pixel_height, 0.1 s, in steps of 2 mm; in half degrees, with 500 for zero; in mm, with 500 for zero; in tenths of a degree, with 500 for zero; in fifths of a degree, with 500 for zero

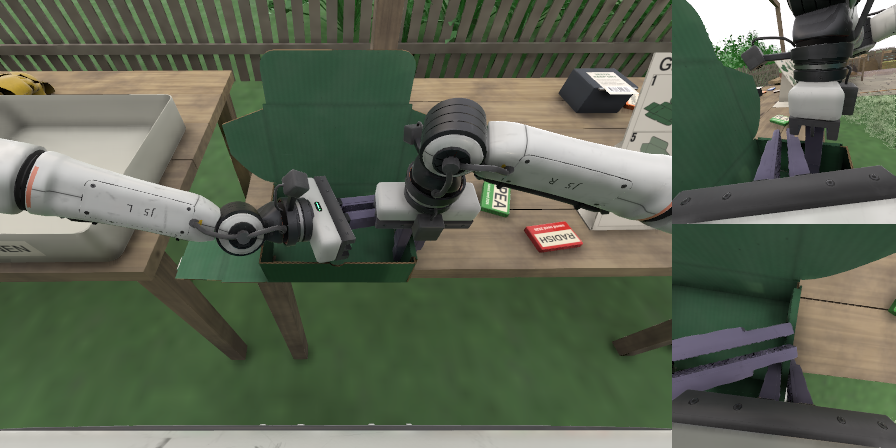R 120 440 274, 0 100 9, 100 0 0, 10. L 109 366 317, 92 22 33, 34 1 -94, 11. Base. Head 0 53. Camera 1261, 0 79 61, 100 0 0

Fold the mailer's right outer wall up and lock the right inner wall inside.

R402250412499500500517 L378212447489497506499 B500500500
